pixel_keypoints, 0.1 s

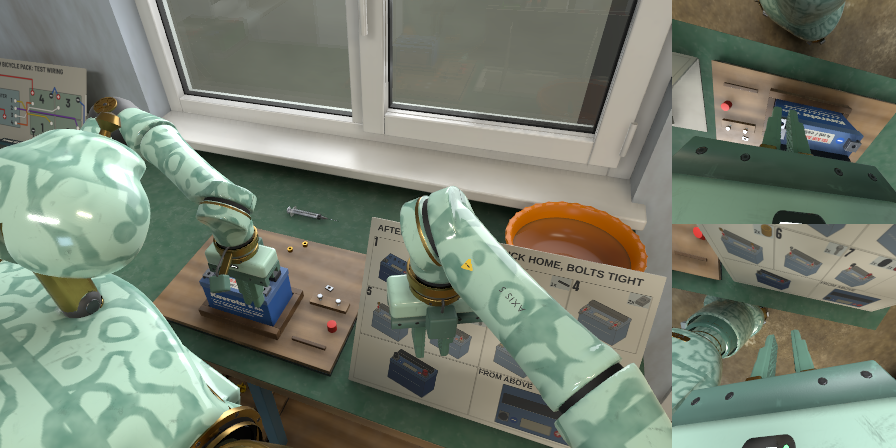R 127 162 629, 8 75 65, 100 -9 -2, 21. L -146 132 843, 8 75 66, -92 -20 34, 9. Base. Camera 772, -8 -75 -66

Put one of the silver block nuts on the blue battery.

R599590500 L403539502413608500423613503 B500500500
